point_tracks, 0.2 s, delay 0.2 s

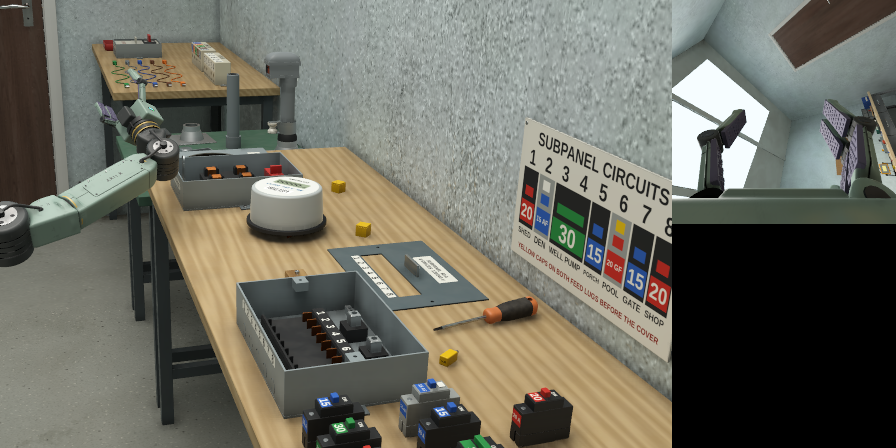R -488 -297 1946, -51 -66 55, -66 71 24, 94. Base. Camera 1473, 3 -94 -34
0: (138.5, 122.5, 1.880)
1: (133.1, 71.5, 1.932)
2: (102.7, 109.3, 1.959)
base: (0.000, 0.000, 0.000)

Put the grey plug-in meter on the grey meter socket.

0: (146.7, 119.3, 1.824)
1: (165.2, 62.8, 1.855)
2: (119.2, 79.5, 1.883)
